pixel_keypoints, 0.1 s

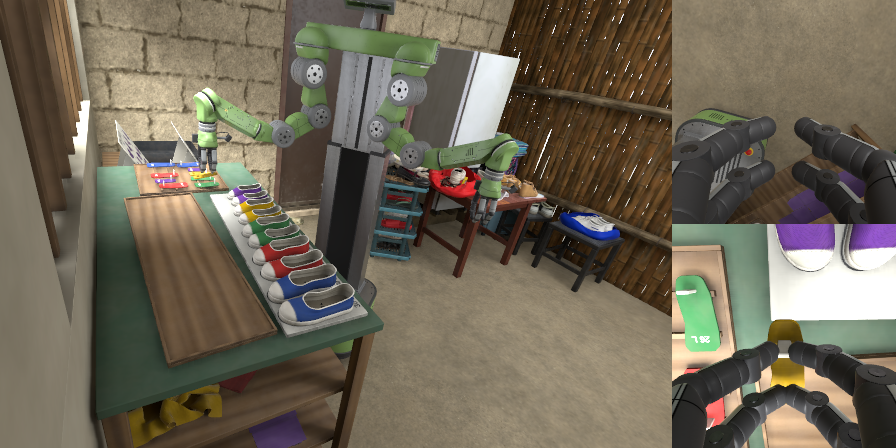R -499 -214 1424, -16 88 44, 48 46 -75, 5, tips 19 -10 146, 18 11 145, -18 6 147, -18 -4 147. L 504 -20 1297, -13 89 44, -10 43 -90, 12, tips 18 15 147, 18 -14 147, -18 -14 147, -18 14 147. Base. Camera 1420, 13 -89 -44

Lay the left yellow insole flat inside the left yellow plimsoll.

R382378480381423478383425484t500513494i500482492m500476487r500524487 L652443500642494496640486504i500500500m500500500r500500500 B500500500
